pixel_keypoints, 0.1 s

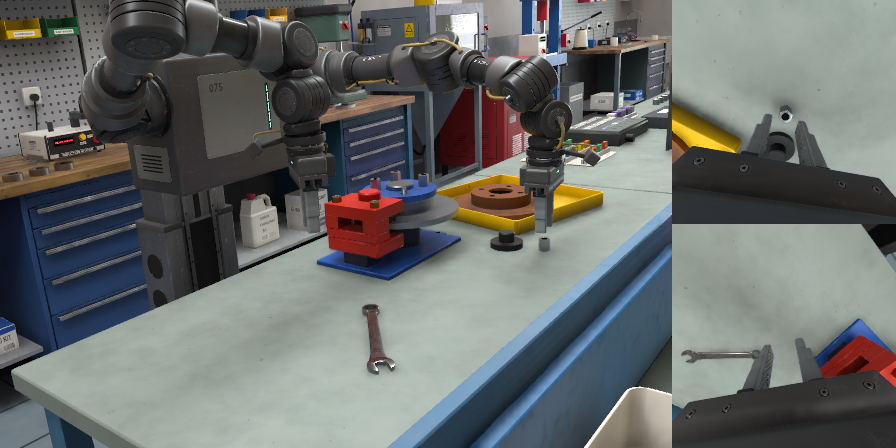R -42 -3 1134, 7 96 29, -22 -27 94, 32. L 411 -1 1318, 7 95 29, -53 28 -80, 34. Base. Camera 459, -7 -96 -29

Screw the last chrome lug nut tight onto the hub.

R469392500477502500472490500 L706410500701504500709493500 B500500500
